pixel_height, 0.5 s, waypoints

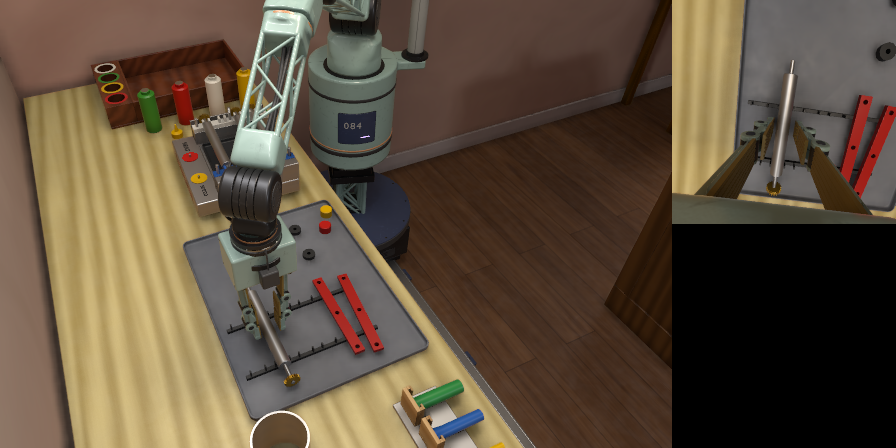R -135 936 711, 0 100 0, 90 0 44, 40. Base. Camera 980, 0 68 73, 100 0 0

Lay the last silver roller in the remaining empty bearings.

R266321044500502500474 B500500500
